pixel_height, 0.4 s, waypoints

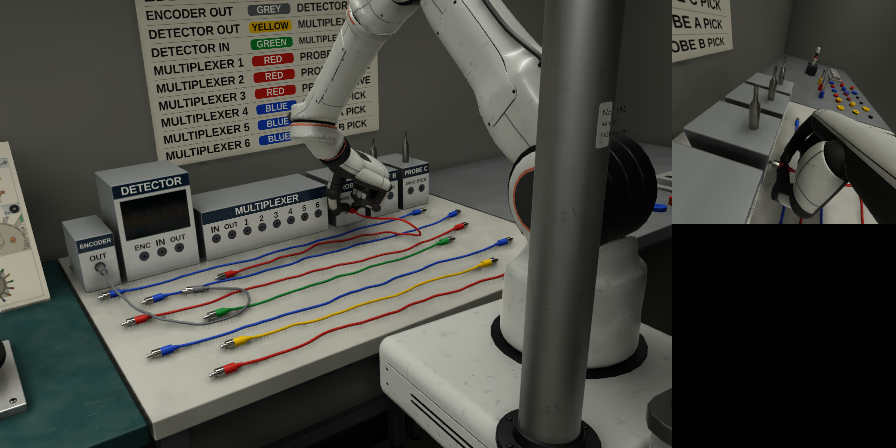R 16 443 1298, -17 93 32, 88 0 47, 0, tips 24 50 154, 26 77 157, 9 64 89, -14 61 79, -31 59 72. Base. Camera 482, -2 34 94, 100 4 0

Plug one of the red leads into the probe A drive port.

R350211040500500500500t502507497i501494496m500500501r500500500l501500499 B500500500
